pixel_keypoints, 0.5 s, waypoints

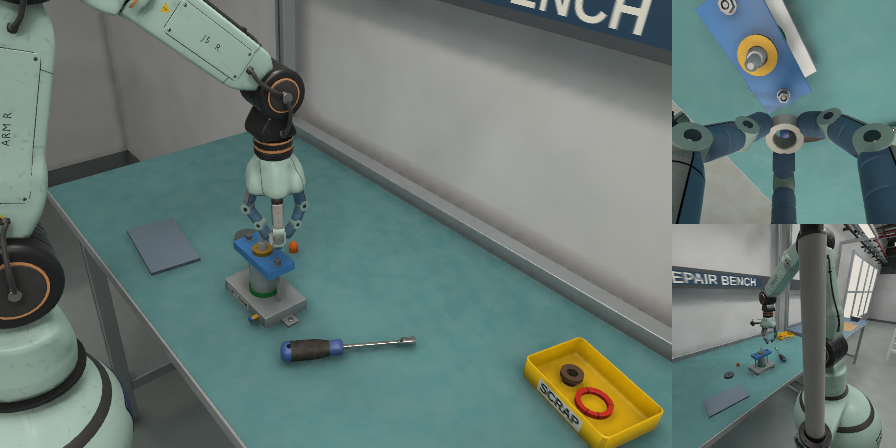R -97 17 978, -2 84 55, 93 21 -29, 22, tips 0 -18 146, 17 10 146, -17 9 146. Base. Camera 1591, 3 -83 -55

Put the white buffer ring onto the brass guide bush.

R422394534418486530432491535t500509496i487493493m513493493
